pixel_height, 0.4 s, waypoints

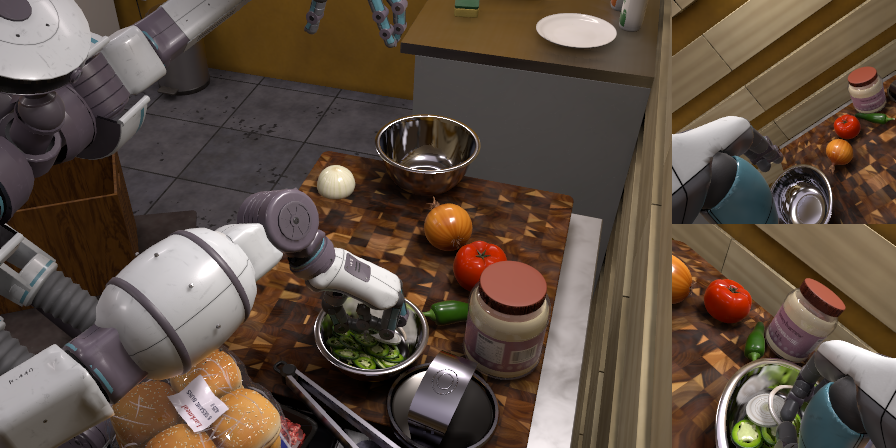R 26 835 745, -1 100 0, 99 1 -16, 0, tips 24 45 134, 27 67 136, 9 54 81. L 13 557 1177, 0 100 0, -94 0 34, 119, tips 21 14 152, 30 -130 154, 6 -130 154. Camera 920, -2 64 77, 100 2 0

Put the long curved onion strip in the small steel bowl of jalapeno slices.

R366333087500500500500t500499500i500499500m500499500 L350029363
